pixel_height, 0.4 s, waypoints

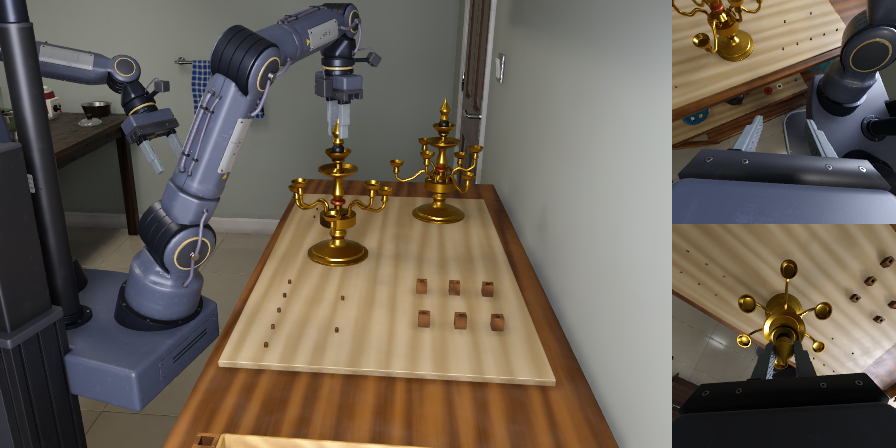R 5 283 1281, 1 100 0, 57 0 -82, 27. L -362 359 1293, 48 82 -32, -56 0 -83, 60. Base. Camera 581, 0 36 93, 100 0 0

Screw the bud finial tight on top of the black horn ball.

R337131297500602501473 L170163222 B500500500
